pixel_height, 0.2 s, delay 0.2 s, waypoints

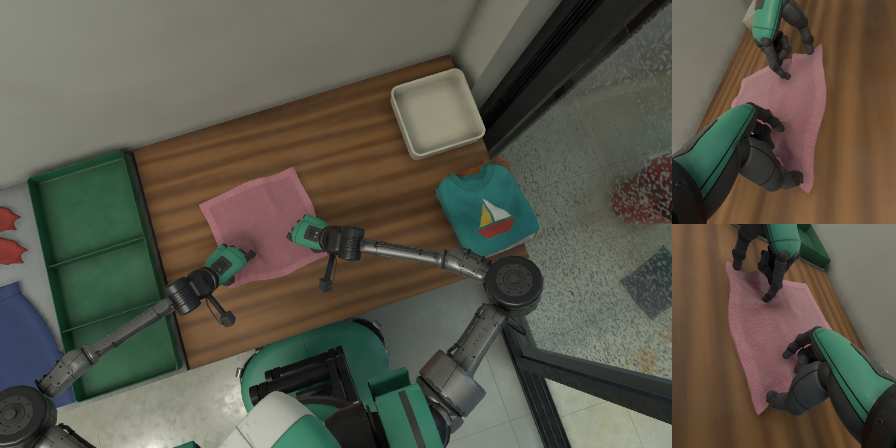R -70 1146 143, -1 100 0, -93 -1 37, 35, tips 15 13 124, 15 82 125, 7 44 70, -10 40 65, -21 40 57. L -236 1147 79, 2 100 0, -62 1 -78, 44, tips 15 -7 125, 15 -88 125, 7 -43 70, -10 -40 62, -22 -39 56. Base. Camera 1164, 0 99 17, 100 0 0

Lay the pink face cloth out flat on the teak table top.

R308242018500500500510t500492499i500502501m500500503r500500501l500500501 L240269015500502500515t500510498i500492499m499500504r500500502l500500501 B500499500
